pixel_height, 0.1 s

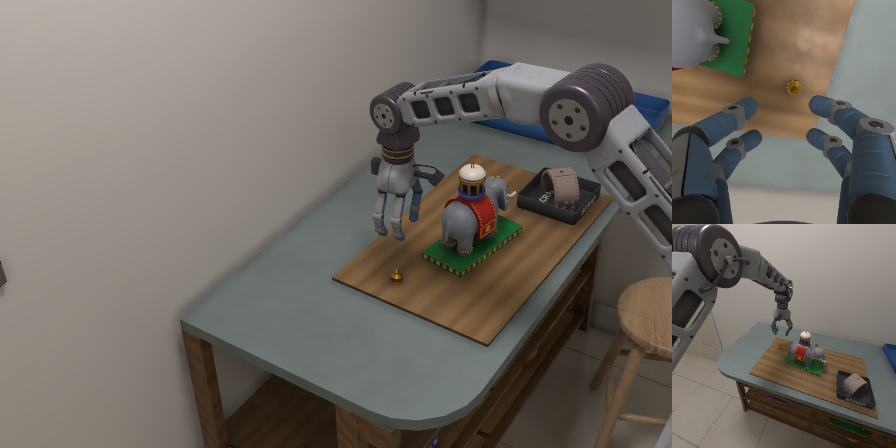R 74 992 1405, 0 100 0, -45 0 -89, 47, tips 18 -32 146, 18 31 146, -18 31 147, -18 -32 146. Base. Camera 1131, -3 58 82, 100 5 0

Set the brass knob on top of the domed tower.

R389245089500486500499t500500500i500500500m500500500r500500500 B500500500
